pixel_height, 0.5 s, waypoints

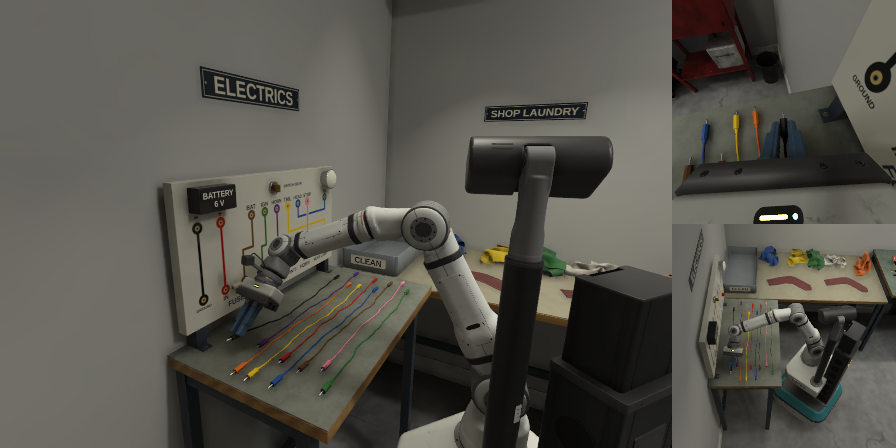R -230 433 736, -43 70 -57, -80 -1 60, 10. Base. Camera 492, 0 23 97, 100 0 0

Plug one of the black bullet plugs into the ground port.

R235316093493556508490 B500500500
